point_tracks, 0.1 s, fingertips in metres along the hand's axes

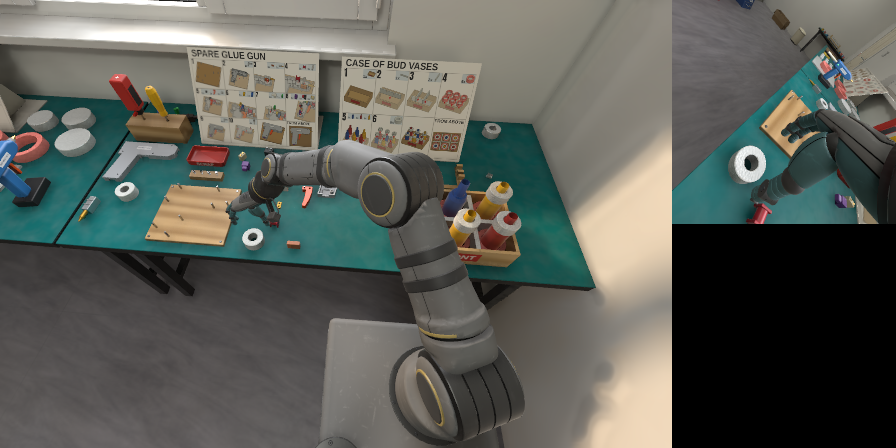R -221 -7 785, 1 54 84, -100 -7 5, 72, tips 13 -3 105, 18 81 106, 3 82 105. Base. Head 4 57. Camera 770, 0 -54 -84
0: (237.0, 191.2, 0.685)
1: (267.2, 221.7, 0.783)
2: (232.5, 219.1, 0.788)
3 thumb: (0.013, -0.003, 0.105)
4 index: (0.018, 0.081, 0.106)
5 middle: (0.003, 0.082, 0.105)
base: (0.000, 0.000, 0.000)
head: (0.074, 1.001)

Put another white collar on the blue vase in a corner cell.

0: (235.1, 200.8, 0.717)
1: (264.4, 227.3, 0.818)
2: (230.4, 227.6, 0.817)
